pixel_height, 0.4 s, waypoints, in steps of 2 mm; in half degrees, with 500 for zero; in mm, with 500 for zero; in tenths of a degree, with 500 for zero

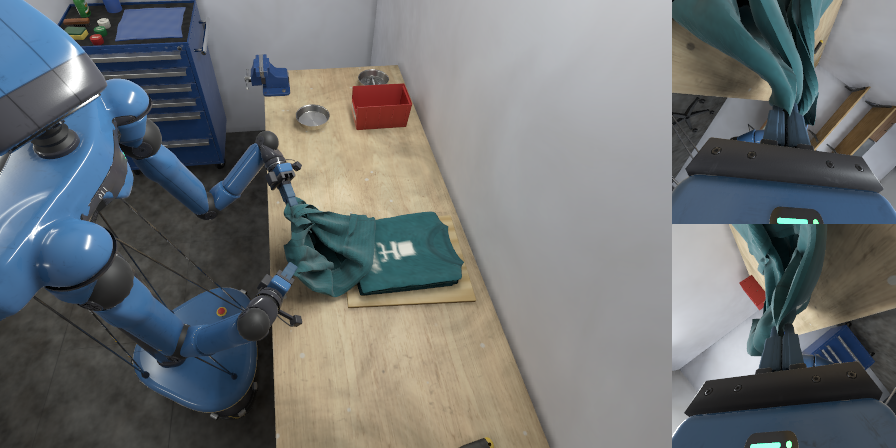R -103 942 517, 29 39 87, -46 86 -23, 6. L -116 942 753, 39 40 -83, 48 -86 -18, 8. Base. Camera 1991, 2 81 58, 100 -3 0

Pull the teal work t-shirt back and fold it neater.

R280280490486482485498 L282216490515519486499 B500500500
